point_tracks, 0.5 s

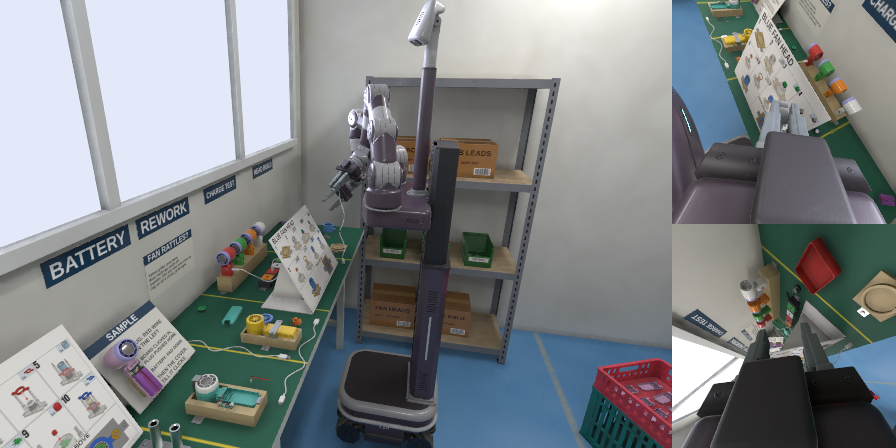R -36 -97 1864, -70 66 -29, 58 75 32, 46. L -6 -153 1571, -61 72 -34, -71 -29 64, 15. Base. Camera 744, 2 -94 -33
0: (344.7, 187.4, 1.898)
1: (323.6, 197.8, 1.853)
2: (331.5, 208.2, 1.874)
10: (351.0, 165.8, 1.612)
11: (330.6, 184.4, 1.582)
12: (336.6, 186.4, 1.560)
base: (0.000, 0.000, 0.000)

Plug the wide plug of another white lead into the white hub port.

0: (352.5, 194.1, 1.888)
1: (330.8, 204.9, 1.851)
2: (341.3, 214.1, 1.836)
10: (343.0, 136.9, 1.632)
11: (323.2, 156.4, 1.617)
12: (325.7, 157.1, 1.601)
